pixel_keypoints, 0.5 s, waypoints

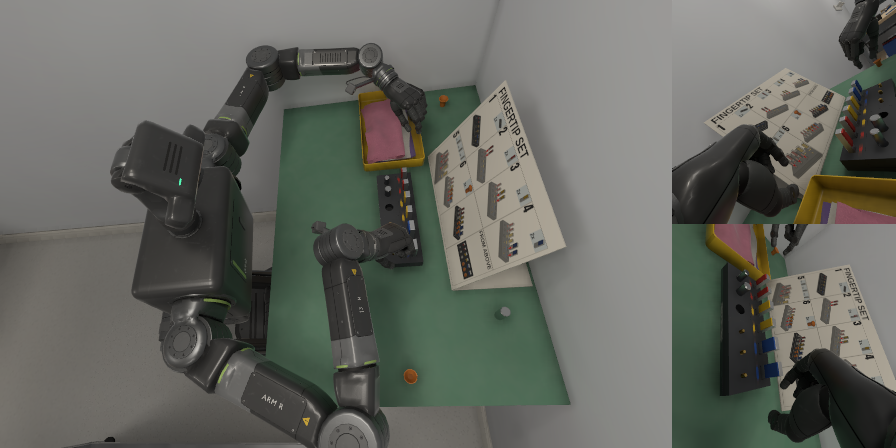R 143 77 765, 41 60 69, 65 -72 23, 18, tips 15 23 124, 15 70 126, 6 43 74, -10 40 66, -21 39 59. L 219 -272 926, 44 71 55, -47 -34 81, 14, tips 15 -26 124, 15 -68 126, 6 -43 74, -10 -40 66, -21 -39 60. Base. Camera 846, -14 -44 -89

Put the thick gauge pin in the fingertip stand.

R619596380619639405625615412t500500500i500500500m500500500r500500500l500500500 L562298500571356503581357496t500500500i500501500m500500500r500500499l500500500 B500500500
